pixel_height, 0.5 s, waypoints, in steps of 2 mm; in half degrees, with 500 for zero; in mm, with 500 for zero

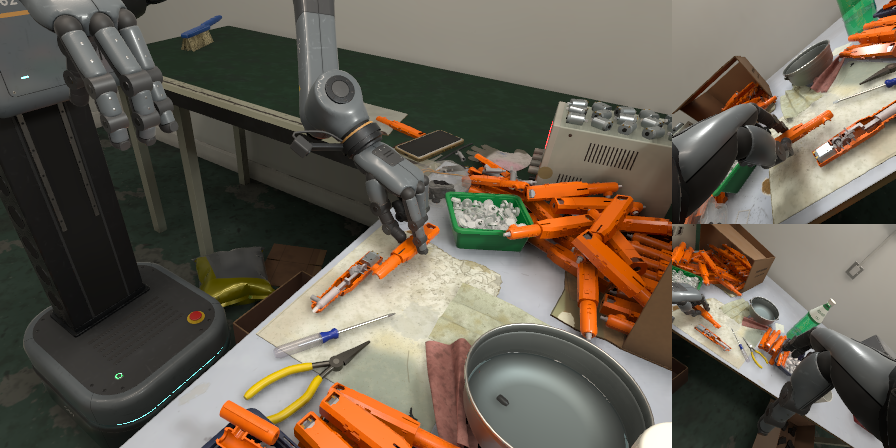R -200 156 403, 0 100 0, 82 0 -58, 96, tips 17 -13 122, 29 106 123, 6 107 125, -18 107 121. L 102 403 551, 16 98 -15, -78 22 59, 0, tips 26 -57 114, 28 -92 127, 6 -44 75, -13 -41 67. Camera 1192, 1 57 82, 100 -2 0

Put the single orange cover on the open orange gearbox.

R113105518 L357246393495492499500t501496497i499508501m500500500r500500500
